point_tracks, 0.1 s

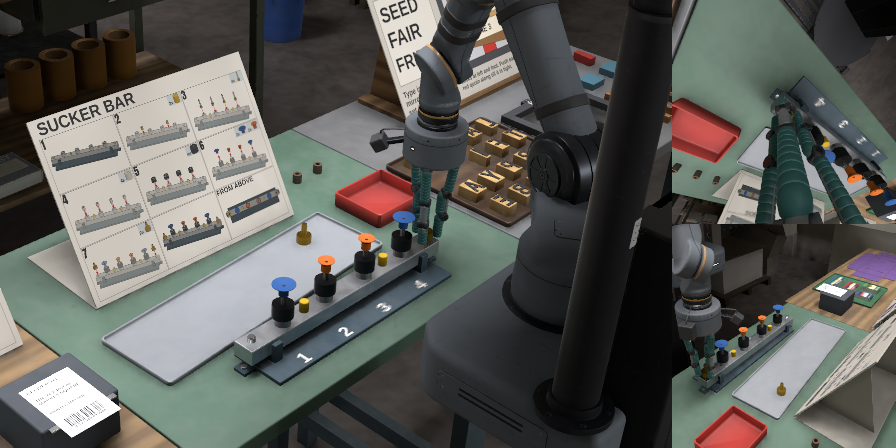R 148 9 1849, -5 85 53, 66 43 -62, 24. Camera 1046, 5 -85 -53
0: (431.5, 165.3, 1.786)
1: (415.2, 223.0, 1.863)
2: (434.1, 234.5, 1.836)

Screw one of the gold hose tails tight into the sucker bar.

0: (432.0, 165.2, 1.785)
1: (421.9, 223.3, 1.863)
2: (428.4, 234.6, 1.834)
